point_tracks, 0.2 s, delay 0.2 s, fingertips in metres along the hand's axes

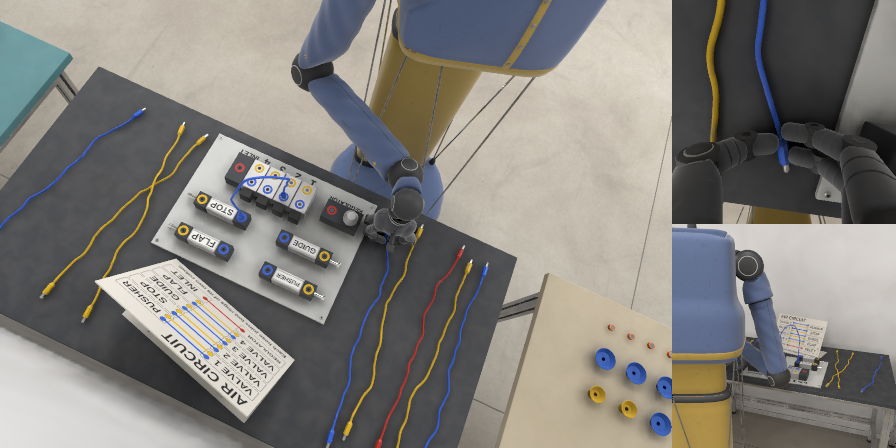R 143 38 1331, -10 32 94, -95 -32 1, 6, tips 0 -17 158, 15 6 159, -15 16 159. Base. Camera 1251, 10 -32 -94
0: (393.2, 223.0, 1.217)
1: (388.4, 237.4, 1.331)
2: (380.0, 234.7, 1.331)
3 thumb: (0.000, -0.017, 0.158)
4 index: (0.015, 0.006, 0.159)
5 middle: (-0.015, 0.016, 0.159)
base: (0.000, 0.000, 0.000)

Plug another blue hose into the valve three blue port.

0: (393.6, 222.0, 1.213)
1: (387.9, 236.3, 1.326)
2: (381.3, 234.1, 1.326)
3 thumb: (0.000, 0.000, 0.148)
4 index: (0.015, -0.007, 0.151)
5 middle: (-0.015, 0.001, 0.152)
